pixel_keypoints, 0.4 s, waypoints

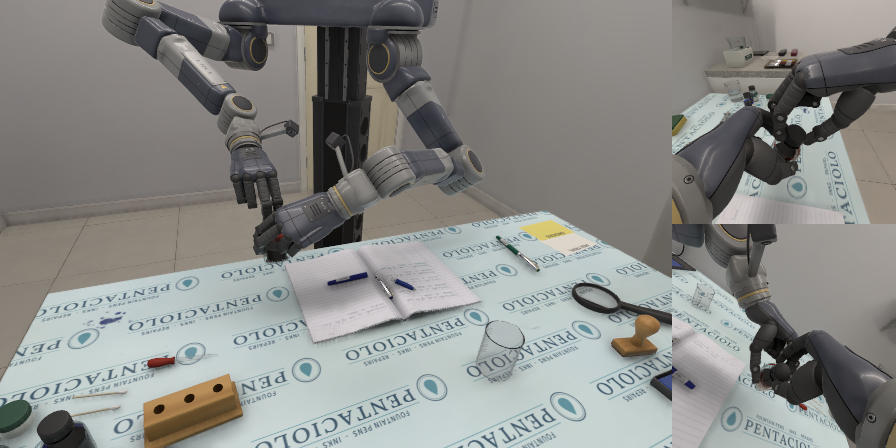R -117 -7 636, 14 98 13, 33 7 -94, 23, tips 14 27 124, 24 66 126, 5 64 125, -10 43 56, -22 42 51. L -111 31 641, -54 53 66, 69 -16 70, 38, tips 15 -20 124, 24 -72 125, 6 -74 125, -10 -43 56, -22 -42 51. Camera 483, 2 -87 -49

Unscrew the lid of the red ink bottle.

R423391498427493477441490522t501502499i500499500m500499500r500497510l501497509 L470468497448520491428527506t502470491i498514497m499517495r500500500l501501501
